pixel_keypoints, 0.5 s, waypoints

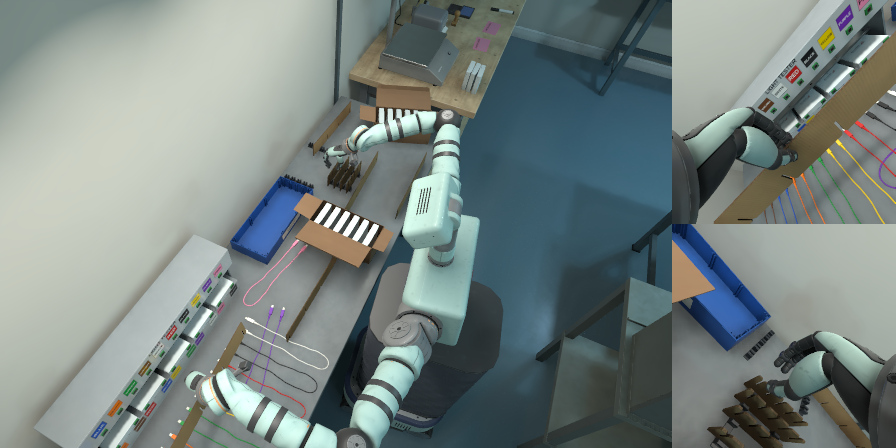R -10 -222 1646, -6 57 82, -92 -35 18, 19, tips 13 24 105, 20 56 106, 5 56 105. L -323 407 1056, -3 58 81, 91 35 -21, 0, tips 13 -33 104, 20 -45 106, 5 -44 106. Base. Camera 1348, 3 -58 -81

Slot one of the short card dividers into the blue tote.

R500376545500410543495406543t500502500i500496500m500496500 L358722500374747499365740501t500492497i499503498m500505498
